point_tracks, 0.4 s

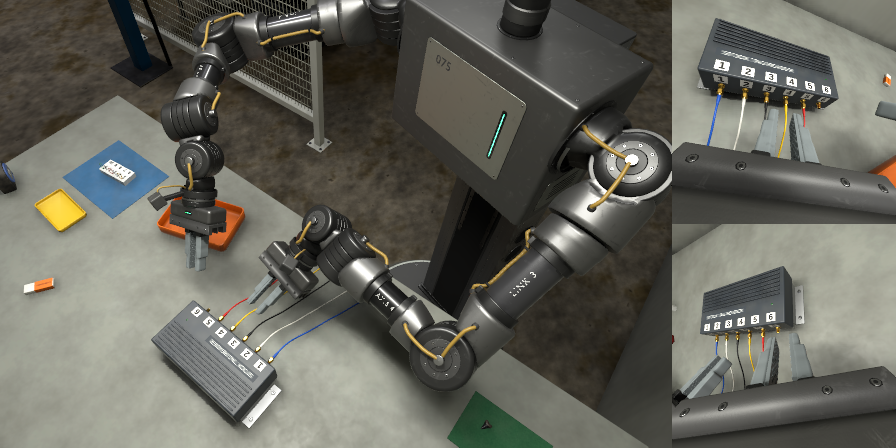R -281 79 940, -11 97 22, -84 -21 50, 15. L -154 157 924, -66 72 21, -66 -69 28, 16. Base. Camera 1786, 0 -59 -81
0: (197.5, 203.8, 0.913)
1: (201.1, 264.3, 0.931)
2: (189.0, 260.0, 0.948)
10: (296.1, 259.6, 0.898)
11: (251.5, 295.5, 0.929)
12: (262.8, 309.1, 0.919)
base: (0.000, 0.000, 0.000)

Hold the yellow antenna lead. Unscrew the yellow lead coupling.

0: (198.3, 229.3, 0.895)
1: (214.7, 288.1, 0.920)
2: (204.2, 284.4, 0.942)
10: (285.6, 265.0, 0.934)
11: (241.4, 303.6, 0.947)
12: (254.1, 315.9, 0.940)
